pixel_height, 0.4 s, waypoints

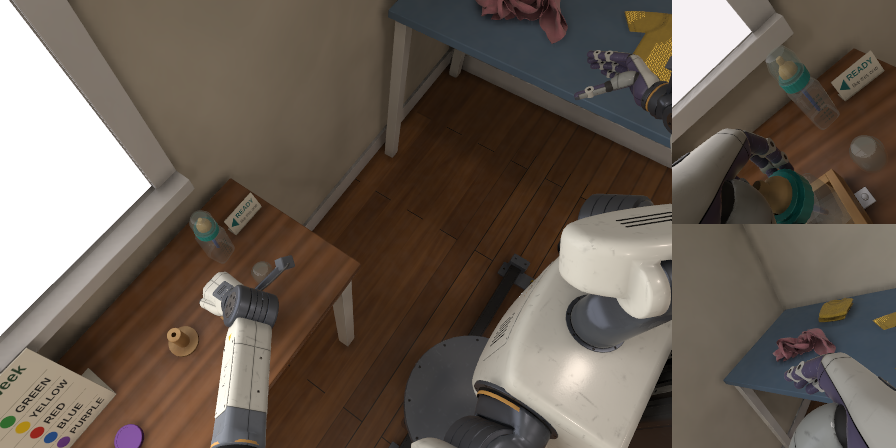R 495 795 726, -79 48 38, 43 -1 90, 96, tips 15 -12 123, 21 106 124, 4 106 125, -13 107 122, -28 104 102. L -244 941 289, 0 100 0, 79 0 -62, 46, tips 15 -16 124, 24 -76 125, 6 -77 125, -10 -42 56, -22 -42 51. Base. Camera 1083, -4 90 44, 100 5 0

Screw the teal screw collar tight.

R586074288500500500500 L236299142501572500485t501481496i499510498m500510497r500500501l500500500 B500500500
